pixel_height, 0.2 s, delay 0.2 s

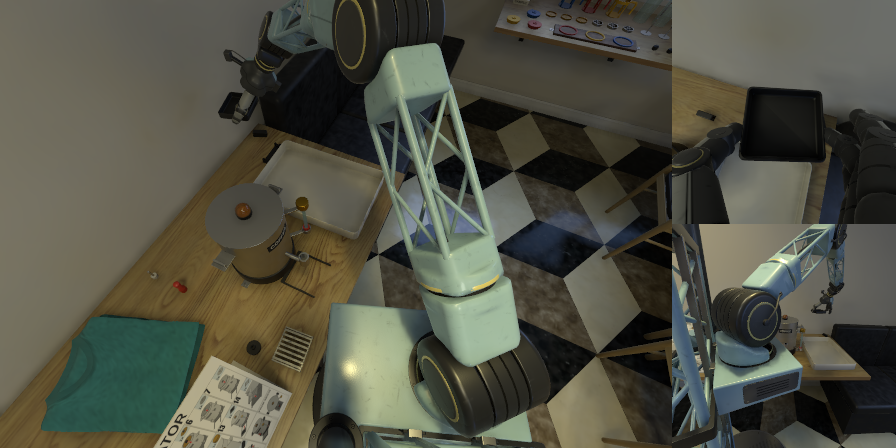R -298 628 821, -55 82 13, 19 -4 98, 105, tips 0 -65 176, 30 94 177, 0 62 179, -30 96 176. Base. Camera 926, 0 86 51, 100 0 0

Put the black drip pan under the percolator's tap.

R243101308499499500485t500512500i500500500m500482500r500500500 B500500500
